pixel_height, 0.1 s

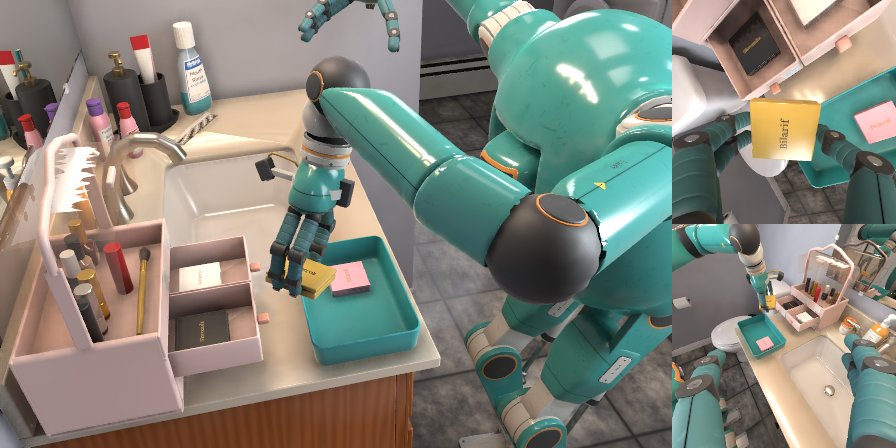R 6 330 964, -33 49 -81, -94 -9 33, 126, tips 0 -75 146, 12 74 147, -12 74 147. L -67 501 593, -24 94 -23, 35 31 88, 65, tips 0 41 146, 12 -41 147, -12 -41 147. Camera 642, -3 59 81, 100 5 0

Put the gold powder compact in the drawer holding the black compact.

R348035313500500500500 L270275141500476501485t500490499i500508500m500508500
